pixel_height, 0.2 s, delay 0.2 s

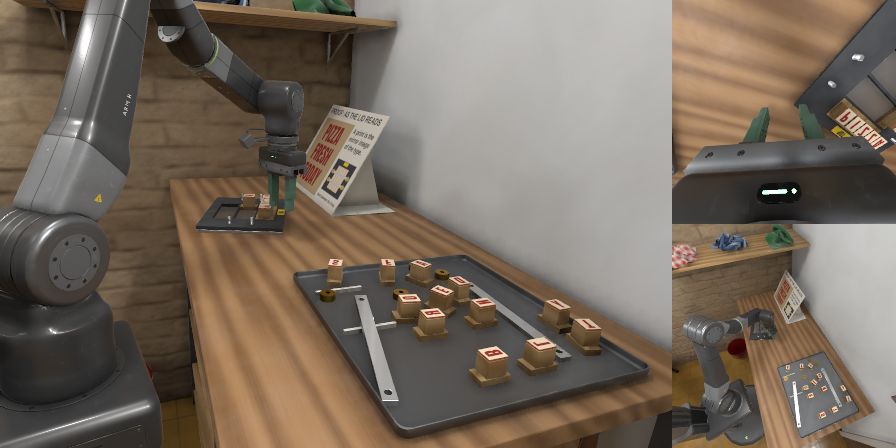R -108 281 1008, 0 100 1, -71 0 70, 43. Base. Camera 365, 1 31 95, 100 -5 0

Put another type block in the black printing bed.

R300215085499549501500
